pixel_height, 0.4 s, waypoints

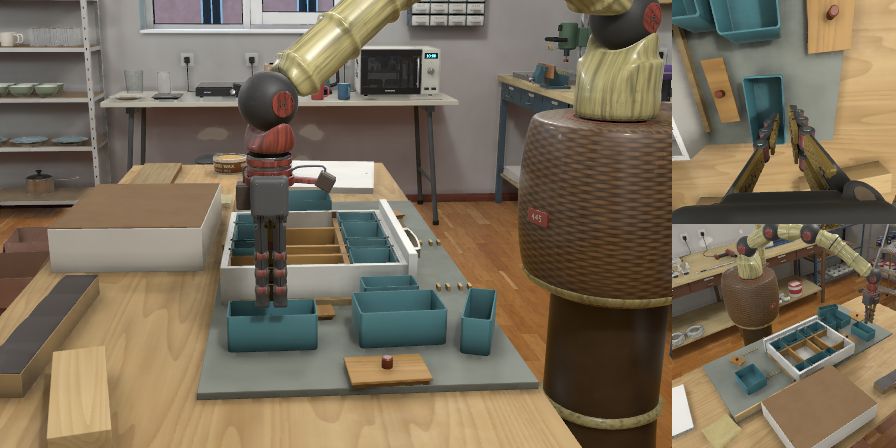R -93 400 1078, 0 100 0, 8 0 -100, 16. Base. Camera 509, 0 27 96, 100 0 0

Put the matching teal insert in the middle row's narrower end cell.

R270311076500499499500 B500500500
